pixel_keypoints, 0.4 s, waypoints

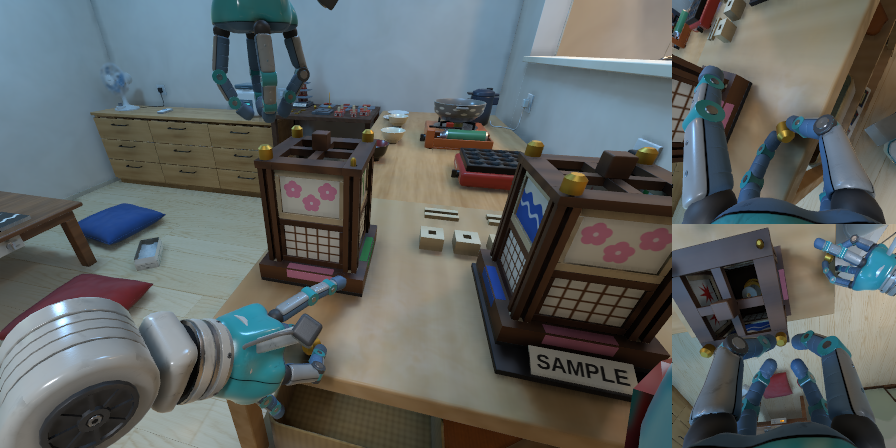R -83 -136 353, 0 87 50, -94 18 -30, 27, tips 0 -20 123, 20 0 124, 0 20 123, -20 0 123. L -30 139 347, 57 24 79, 71 35 -62, 11, tips 0 12 122, 79 0 121, 0 -12 123, -85 0 118. Base. Head -41 30. Camera 313, 0 -87 -50

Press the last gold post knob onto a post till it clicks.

R414137501t500501500i499500500m500500500r501500499 L379630532455677532445663509t500488493i499500500m500518490r499500500
